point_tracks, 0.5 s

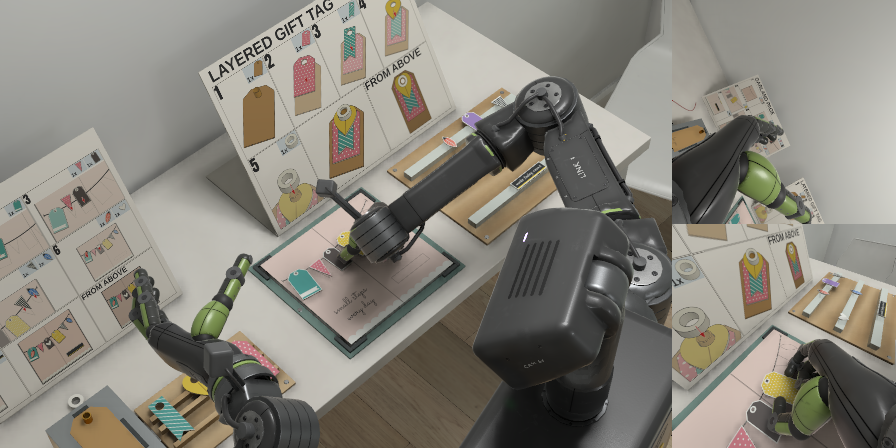R 30 33 1798, -39 46 80, 54 -58 60, 17, tips 17 24 107, 18 68 108, 6 44 68, -10 42 60, -22 41 54. L -154 53 1197, 3 -79 61, 95 -17 -28, 96, tips 15 12 123, 21 -106 124, 4 -106 125, -13 -107 122, -28 -104 102. Base. Camera 1389, -5 -65 -76
0: (385.5, 208.5, 1.703)
1: (347.3, 250.4, 1.787)
2: (359.7, 236.6, 1.810)
3: (0.017, 0.024, 0.107)
4: (0.018, 0.068, 0.108)
5: (0.006, 0.044, 0.068)
6: (-0.010, 0.042, 0.060)
7: (-0.022, 0.041, 0.054)
10: (177.9, 370.2, 1.124)
11: (241.3, 263.3, 1.181)
12: (142.5, 280.7, 1.213)
13: (0.015, 0.012, 0.123)
14: (0.021, -0.106, 0.124)
15: (0.004, -0.106, 0.125)
16: (-0.013, -0.107, 0.122)
17: (-0.028, -0.104, 0.102)
base: (0.000, 0.000, 0.000)

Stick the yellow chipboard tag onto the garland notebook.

0: (385.4, 208.7, 1.703)
1: (346.6, 251.4, 1.786)
2: (360.3, 236.2, 1.811)
3: (0.017, 0.020, 0.107)
4: (0.018, 0.071, 0.108)
5: (0.006, 0.044, 0.067)
10: (177.6, 369.7, 1.125)
11: (241.0, 262.9, 1.182)
12: (142.3, 280.2, 1.214)
